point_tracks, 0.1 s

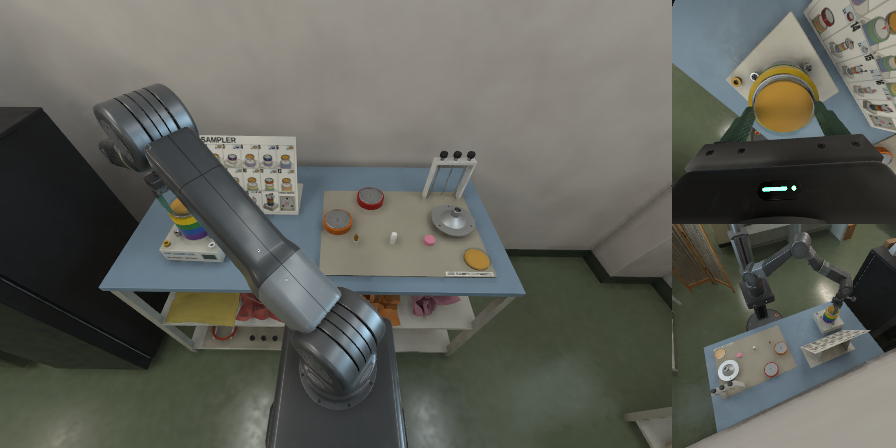R -490 -75 865, 0 65 76, 60 -60 52, 86. Base. Head 1 49. Camera 1571, 0 -65 -76
0: (164.1, 169.4, 0.775)
1: (166.5, 209.1, 0.838)
2: (196.4, 190.6, 0.893)
base: (0.000, 0.000, 0.000)
head: (0.018, 0.859)

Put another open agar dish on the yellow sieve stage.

0: (164.7, 170.8, 0.777)
1: (167.8, 209.8, 0.841)
2: (196.1, 192.1, 0.894)
head: (0.016, 0.859)
